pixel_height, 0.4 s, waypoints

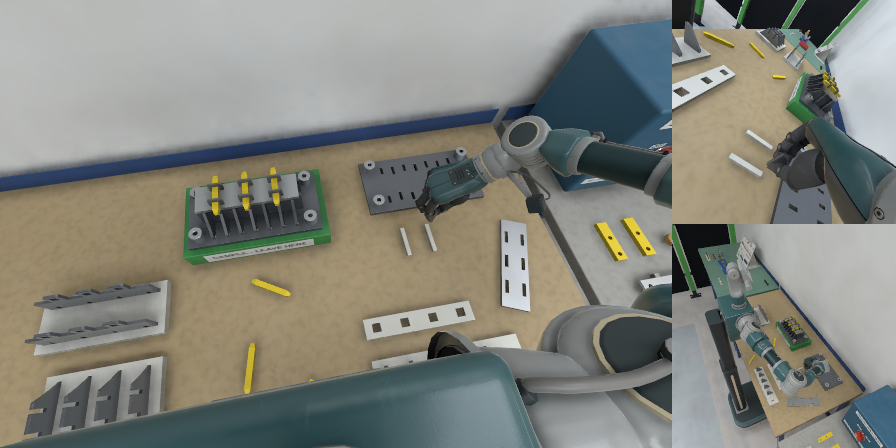R 209 598 320, -9 100 1, -98 -9 -17, 1, tips 15 38 124, 24 54 125, 6 55 125, -10 42 56, -22 42 51. Base. Head -10 64. Camera 676, 0 90 44, 100 0 0

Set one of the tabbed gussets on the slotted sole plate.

R408176076501499500499t502516494i498492497m500493497r499501499l501499501 E500499
